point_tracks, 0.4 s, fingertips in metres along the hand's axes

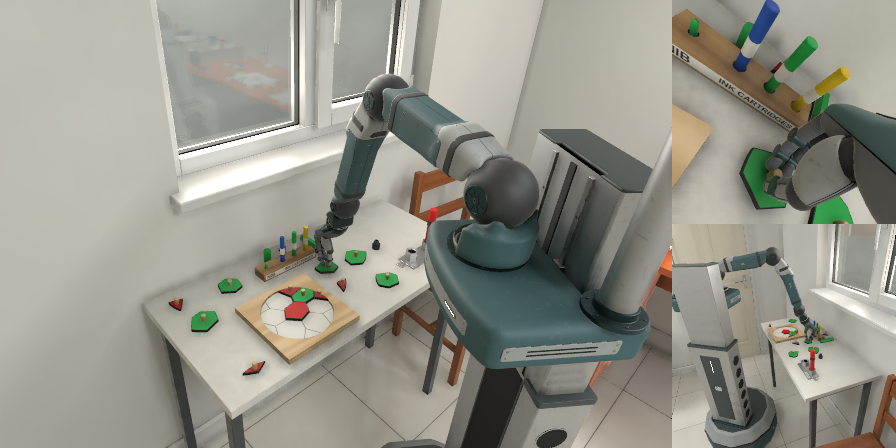R -28 113 1395, 9 93 36, -51 -27 82, 5, tips 15 36 124, 24 55 125, 7 56 125. Base. Camera 859, 4 -85 -52
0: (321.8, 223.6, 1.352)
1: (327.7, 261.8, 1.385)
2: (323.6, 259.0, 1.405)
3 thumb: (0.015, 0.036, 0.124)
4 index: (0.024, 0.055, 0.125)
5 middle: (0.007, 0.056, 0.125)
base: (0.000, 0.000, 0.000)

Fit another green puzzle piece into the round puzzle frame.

0: (309.1, 225.1, 1.333)
1: (327.7, 257.4, 1.380)
2: (322.4, 257.6, 1.392)
3 thumb: (0.015, 0.039, 0.123)
4 index: (0.023, 0.054, 0.124)
5 middle: (0.007, 0.054, 0.124)
